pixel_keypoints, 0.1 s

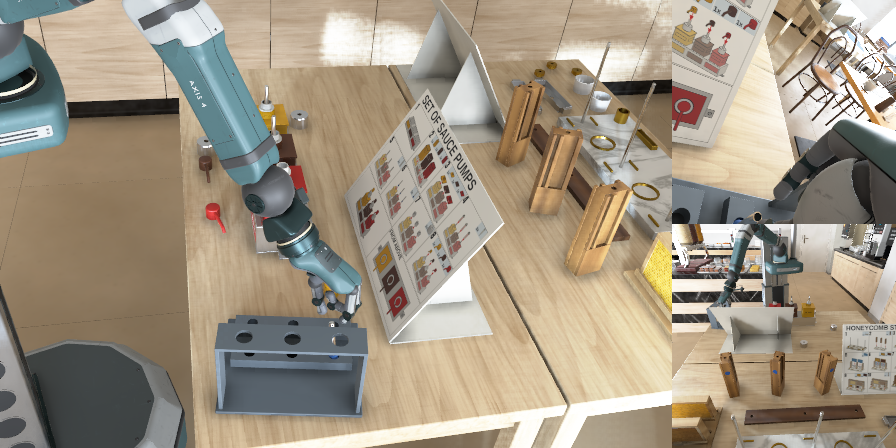R -4 140 1097, -7 76 64, 89 34 -31, 11, tips 15 28 124, 15 66 125, 6 43 74. Base. Camera 1723, 7 -77 -64

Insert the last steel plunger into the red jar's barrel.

R502551503487626503506639502t499500500i500499500m500500500 B500500500
